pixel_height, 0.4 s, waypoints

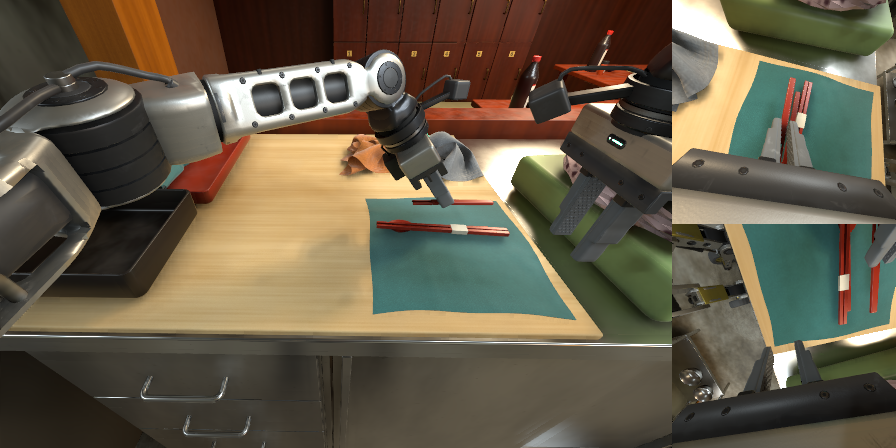R 256 204 223, 0 100 0, 3 0 100, 30. L 172 257 378, 60 80 -1, -1 0 -100, 10. Base. Head 0 40. Camera 314, 0 64 77, 100 0 0

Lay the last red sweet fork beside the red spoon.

R575236110 L445207034500501500497 B500500500
